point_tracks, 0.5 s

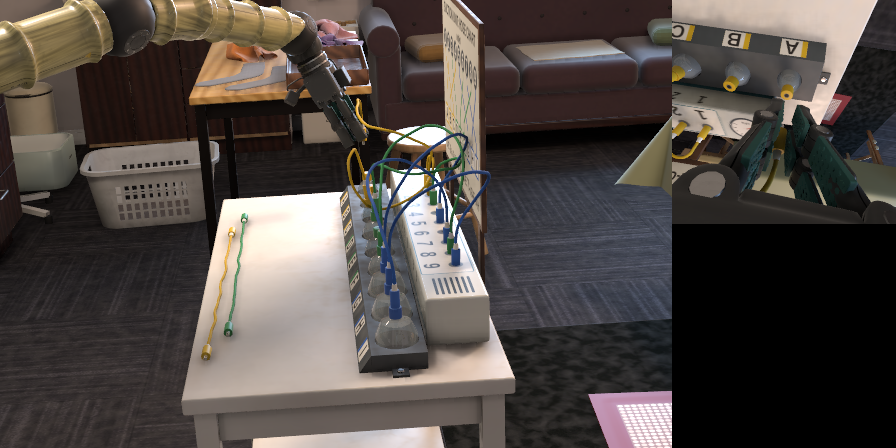R 34 -181 2216, 49 84 23, 14 -34 93, 13. Base. Camera 1515, -6 -94 -33
0: (322.4, 81.1, 2.188)
1: (351.0, 135.0, 2.201)
2: (353.1, 130.7, 2.231)
base: (0.000, 0.000, 0.000)

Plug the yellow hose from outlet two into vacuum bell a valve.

0: (323.3, 81.6, 2.188)
1: (352.2, 134.8, 2.206)
2: (353.4, 132.1, 2.225)
